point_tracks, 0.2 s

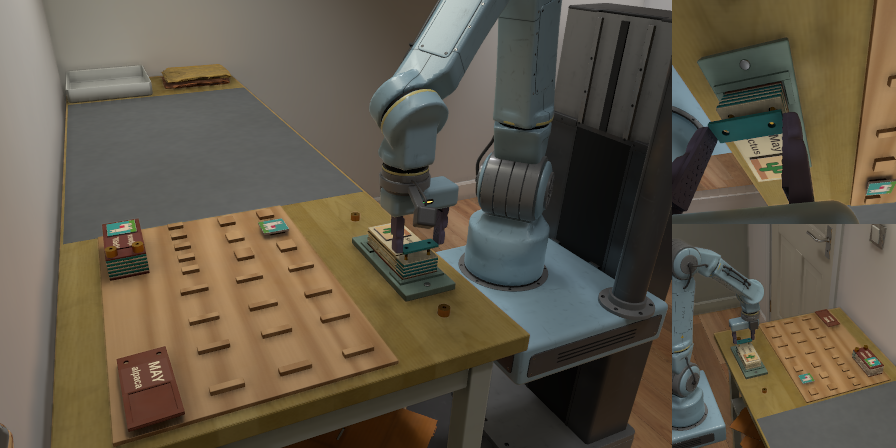R 94 27 819, 0 89 45, -92 18 -34, 58. Camera 1247, -1 -89 -45
0: (404.5, 163.8, 0.765)
1: (423.5, 237.1, 0.832)
2: (376.1, 247.2, 0.806)

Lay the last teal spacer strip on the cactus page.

0: (404.4, 166.6, 0.767)
1: (422.2, 239.7, 0.834)
2: (377.2, 249.4, 0.808)
